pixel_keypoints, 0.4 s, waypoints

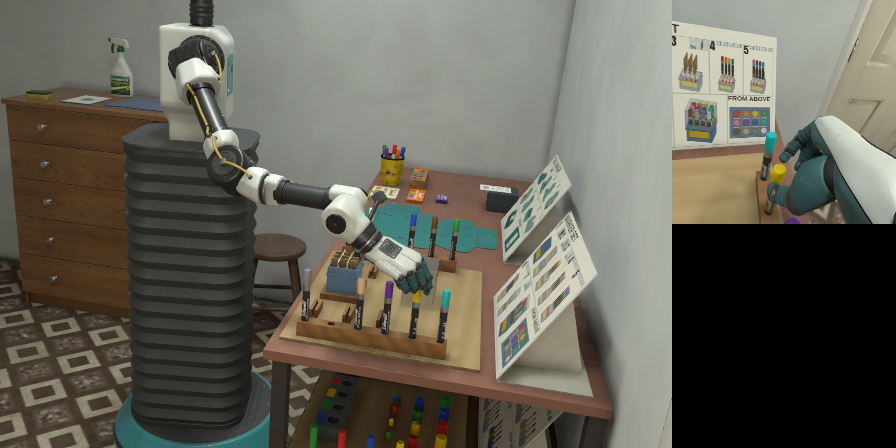R 171 135 1406, 37 77 52, 74 9 -67, 15, tips 15 26 125, 15 68 125, 7 43 74, -10 40 66, -21 39 60. Base. Camera 731, 7 -94 -32

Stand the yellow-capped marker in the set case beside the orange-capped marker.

R561530500575593498585595502t500508499i500494500m500500500r500500500l500500500 B500500500
